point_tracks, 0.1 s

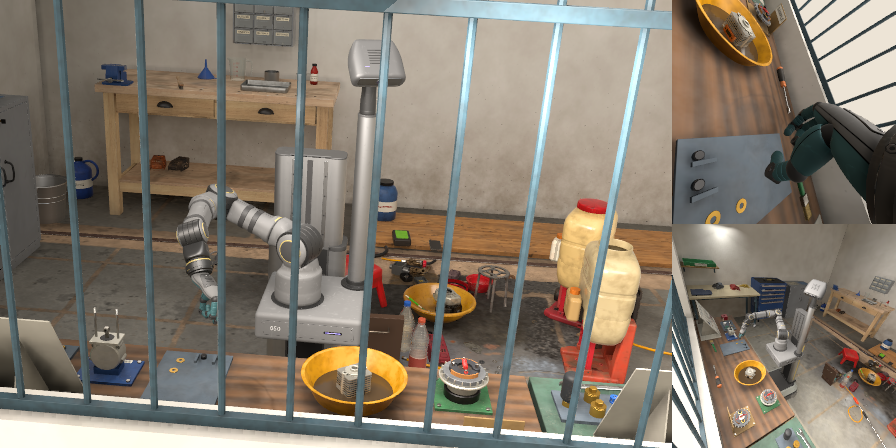R -298 232 1779, -14 97 18, 61 23 -76, 16, tips 14 19 90, 14 59 91, 5 37 63. Base. Camera 1796, 5 -93 -35
0: (214.4, 272.2, 1.758)
1: (205.2, 318.6, 1.793)
2: (212.6, 323.6, 1.765)
3: (0.014, 0.019, 0.090)
4: (0.014, 0.059, 0.091)
5: (0.005, 0.037, 0.063)
base: (0.000, 0.000, 0.000)

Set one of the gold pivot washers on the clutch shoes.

0: (190.6, 282.6, 1.776)
1: (185.6, 325.9, 1.825)
2: (191.2, 332.2, 1.796)
3: (0.014, 0.020, 0.090)
4: (0.014, 0.059, 0.092)
5: (0.005, 0.036, 0.063)
